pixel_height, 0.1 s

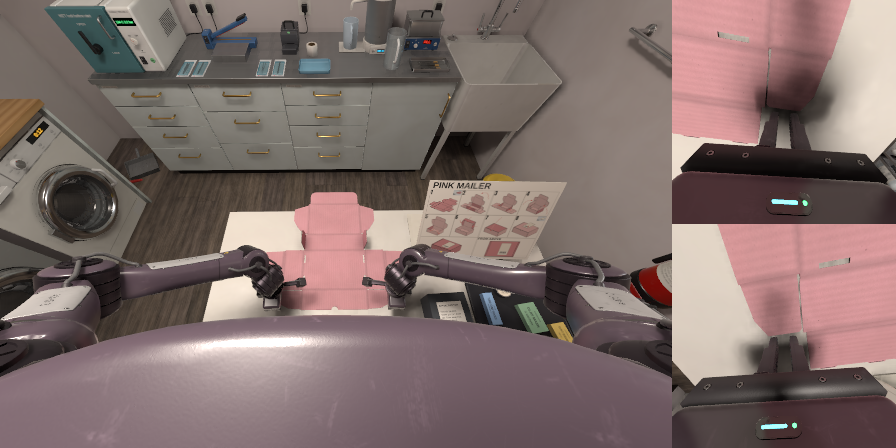R 191 826 189, 10 99 0, 6 0 100, 16. L -202 825 186, -11 99 0, 8 1 -100, 16. Base. Head 0 60. Camera 839, 0 87 50, 100 0 0

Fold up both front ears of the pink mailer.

R388296013500500500500 L278297013500499500500 B500500500
